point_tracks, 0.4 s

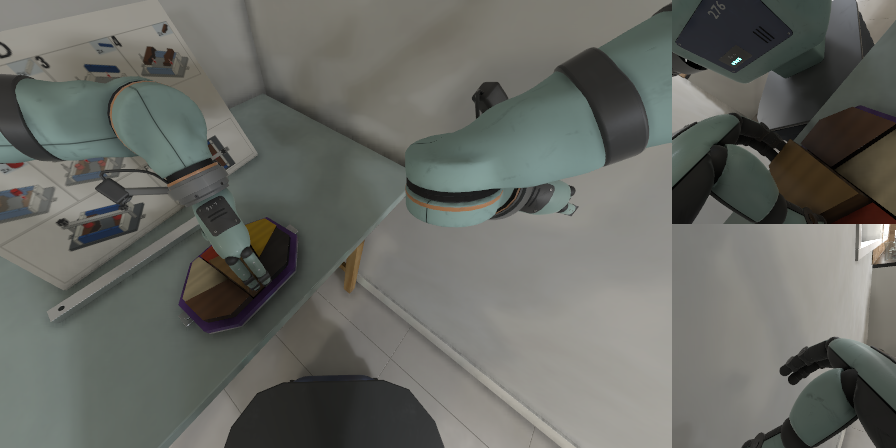R 261 -55 321, 41 -25 88, 86 42 -29, 67, tips 12 -1 105, 18 79 106, 4 79 105. L -136 60 338, -2 58 82, -68 -61 41, 63, tips 13 -1 105, 18 -77 105, 3 -76 105. Base. Camera 368, 1 -57 -82
0: (557.9, 196.5, 0.216)
1: (487.5, 173.1, 0.333)
2: (554.8, 196.0, 0.309)
3: (0.012, -0.001, 0.105)
4: (0.018, 0.079, 0.106)
5: (0.004, 0.079, 0.105)
10: (208.4, 214.3, 0.241)
11: (229.8, 245.3, 0.356)
12: (258.5, 283.6, 0.321)
13: (0.013, -0.001, 0.105)
14: (0.018, -0.077, 0.105)
15: (0.003, -0.076, 0.105)
base: (0.000, 0.000, 0.000)

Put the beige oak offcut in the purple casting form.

0: (557.9, 196.4, 0.216)
1: (487.4, 173.1, 0.333)
2: (554.7, 196.0, 0.309)
3: (0.012, 0.000, 0.105)
10: (213.4, 221.2, 0.251)
11: (234.9, 252.1, 0.363)
12: (258.0, 282.8, 0.335)
13: (0.014, -0.019, 0.105)
14: (0.018, -0.066, 0.105)
15: (0.003, -0.071, 0.105)
